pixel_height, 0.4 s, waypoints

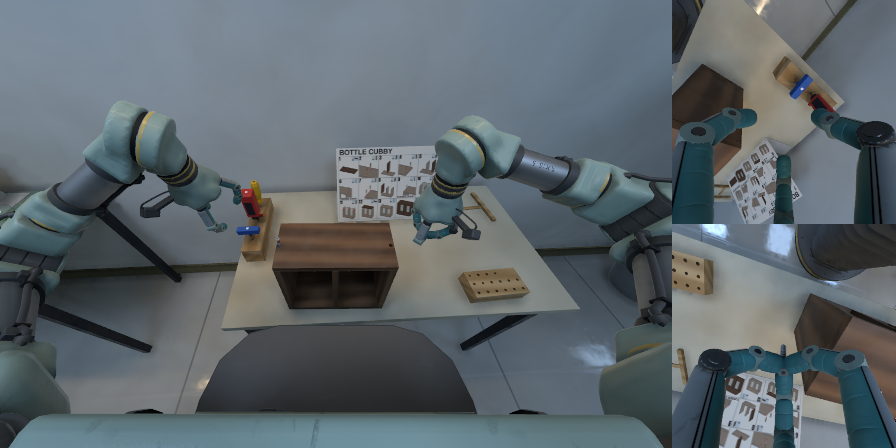R 212 430 332, 0 100 0, -99 0 17, 2, tips 0 -9 131, 7 4 131, -8 5 131. L -277 386 379, -1 95 32, -96 -10 28, 64, tips 0 40 146, 34 -20 146, -35 -20 147. Base. Head 0 49. Camera 729, 0 76 66, 100 0 0

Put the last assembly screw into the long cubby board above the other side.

R396233308500479500513t500518483i478485475m524487474 L220209344500500500501t500500501i500501500m500500500 B500500500
